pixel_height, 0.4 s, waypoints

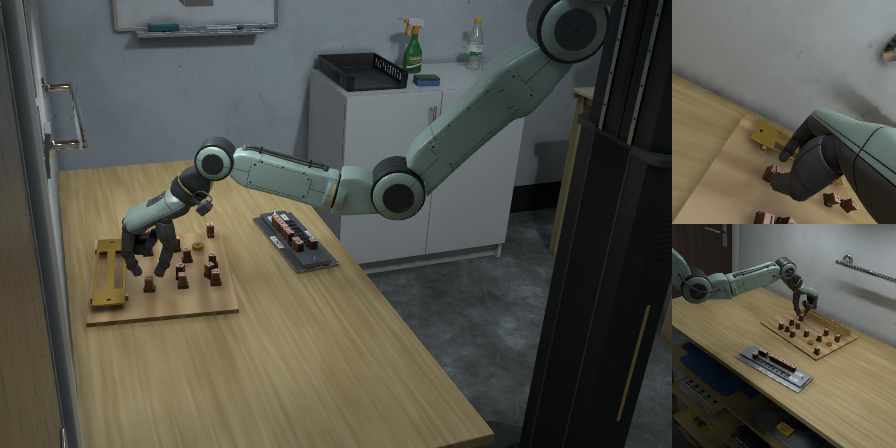R -336 714 1252, -6 100 0, -100 -6 -7, 10, tips 20 35 149, 21 77 150, 8 53 89, -13 48 79. Base. Camera 774, 2 43 90, 100 -4 0

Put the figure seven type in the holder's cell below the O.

R148274045500501500501t500500500i500500500m500500500r500500500 B500500500
